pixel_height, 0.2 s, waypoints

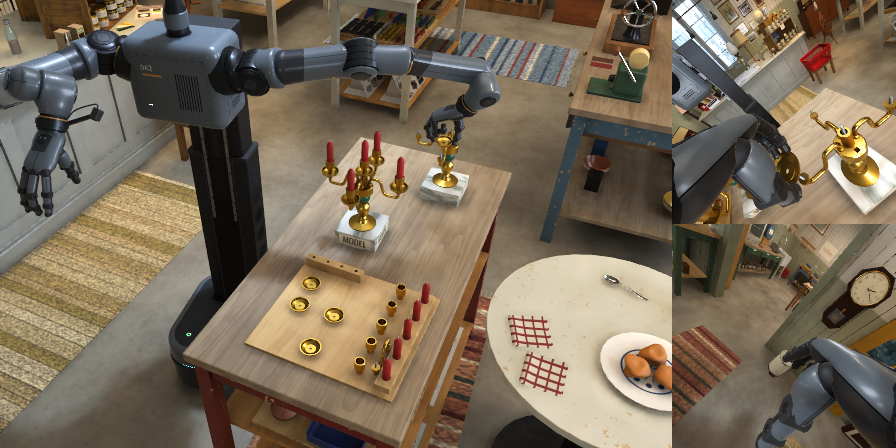R -602 780 1061, 0 100 0, -27 0 -96, 96, tips 17 -13 122, 29 106 123, 6 107 125, -18 107 121. L 321 934 1549, 2 100 4, 86 1 -51, 43, tips 17 -14 124, 26 -72 124, 6 -75 125, -14 -43 56. Base. Camera 1205, 0 63 78, 100 0 0

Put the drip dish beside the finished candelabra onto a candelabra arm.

R059193425t500500500 L442142250501499500485t500487498i500504500m500509498r500500500
